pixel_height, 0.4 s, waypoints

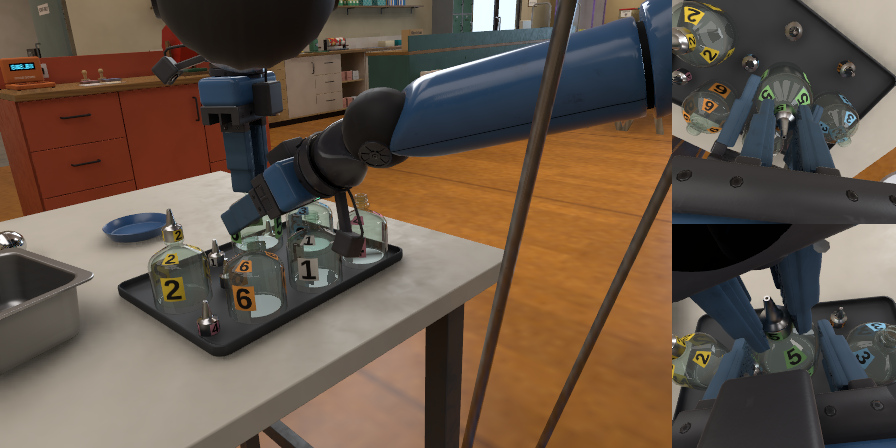R -111 200 606, -67 52 53, 62 0 79, 64. L -113 157 607, 0 100 0, 36 -1 93, 21. Base. Camera 282, -2 34 94, 100 5 0

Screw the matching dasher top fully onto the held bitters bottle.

R254211083500499500490 L250178125500501500515 B500500500
